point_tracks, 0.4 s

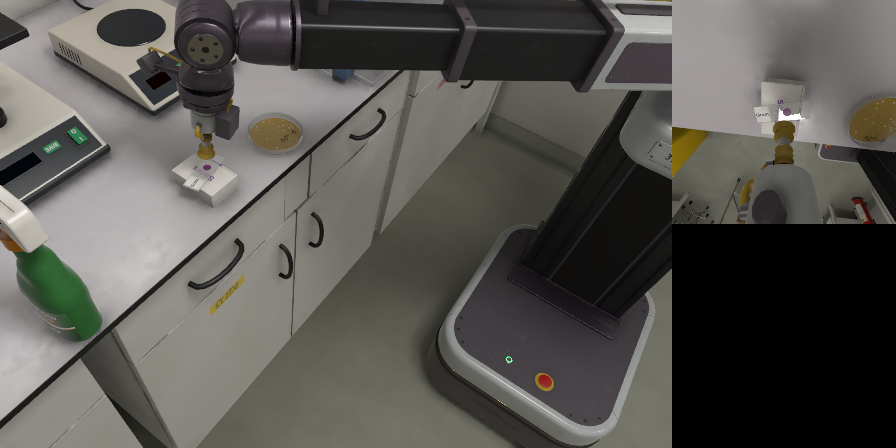R -184 -100 751, -18 62 76, 28 -71 64, 40. Camera 605, 9 -62 -78
0: (204.9, 83.1, 0.659)
1: (195.8, 166.1, 0.732)
2: (214.3, 139.6, 0.770)

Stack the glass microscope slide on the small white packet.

0: (245.6, 52.0, 0.632)
1: (212.4, 137.4, 0.694)
2: (230.4, 114.0, 0.737)
